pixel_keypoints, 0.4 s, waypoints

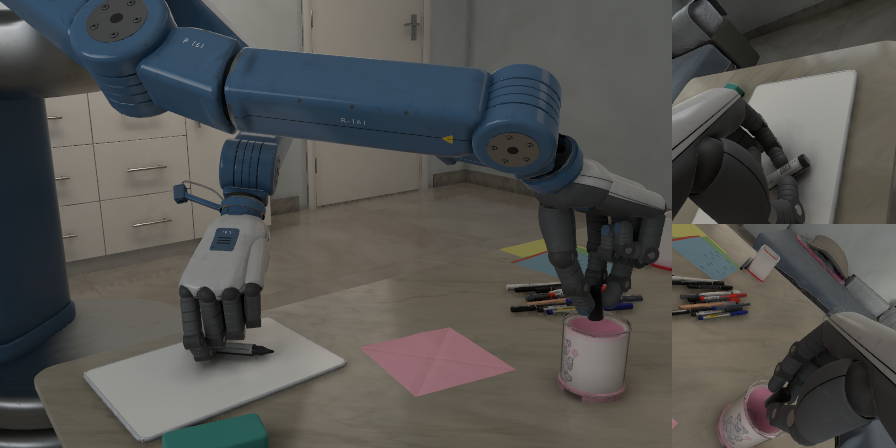R 309 85 792, 18 94 30, 80 -32 51, 10, tips 22 53 176, 34 85 178, 9 83 177, -14 61 80, -31 59 73. L -169 183 925, 2 97 26, 20 -26 95, 3, tips 26 -48 155, 26 -81 157, 9 -64 89, -14 -61 79, -31 -59 72. Camera 898, -2 -97 -26

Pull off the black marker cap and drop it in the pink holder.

R746463500744611499761596501t500497500i500504500m500504500r500500499l501499500 L374572500384686503377699498t501504500i500497499m500500500r500500499l501500500
